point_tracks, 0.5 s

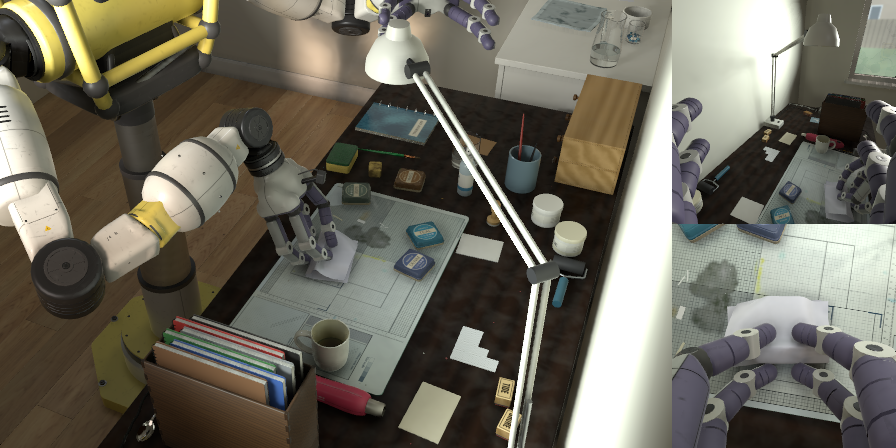R -44 55 1761, 43 76 50, -24 62 -74, 19, tips 29 -22 235, 29 23 235, -29 22 235, -29 -22 234. L 219 -422 1662, 0 69 -72, -100 -1 -1, 202, tips 29 117 235, 29 -117 234, -29 -117 234, -29 117 234. Camera 1953, -1 -77 -64
0: (292.2, 206.8, 1.701)
1: (318.1, 241.4, 1.775)
2: (313.7, 252.2, 1.747)
3: (0.029, -0.022, 0.235)
4: (0.029, 0.023, 0.235)
5: (-0.029, 0.022, 0.235)
6: (-0.029, -0.022, 0.234)
10: (430.7, 1.9, 1.749)
11: (384.7, 28.0, 1.661)
12: (486.6, 29.2, 1.663)
13: (0.029, 0.117, 0.235)
14: (0.029, -0.117, 0.234)
15: (-0.029, -0.117, 0.234)
16: (-0.029, 0.117, 0.234)

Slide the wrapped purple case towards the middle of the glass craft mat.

0: (291.7, 204.9, 1.700)
1: (317.2, 238.6, 1.777)
2: (313.6, 250.0, 1.747)
10: (430.8, 2.0, 1.749)
11: (384.8, 28.1, 1.661)
12: (486.7, 29.3, 1.663)
